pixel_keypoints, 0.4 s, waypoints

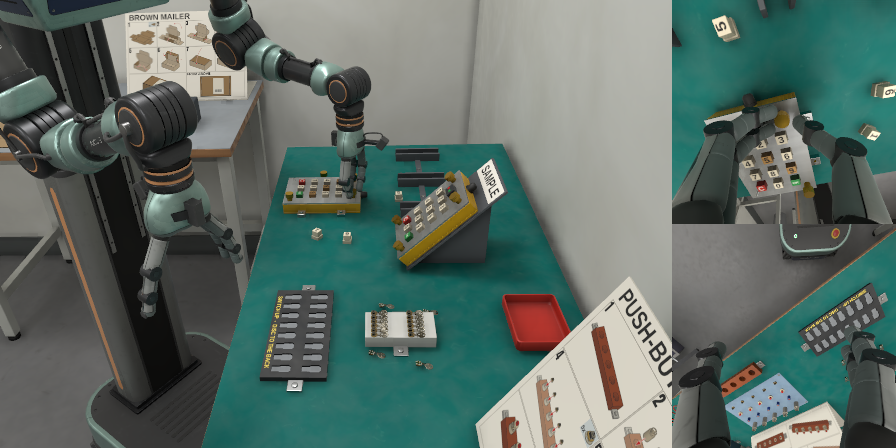R -199 73 791, 4 84 54, 61 -45 66, 126, tips 0 -75 146, 12 74 147, -12 74 147. L 36 -82 1290, 4 84 53, -35 51 -78, 17, tips 0 18 146, 12 -15 146, -12 -17 147. Base. Camera 679, -4 -84 -54

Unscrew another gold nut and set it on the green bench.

R340466500313620500394540500 L512370500505446508524441493t500499500i500498500m500500500 B500500500
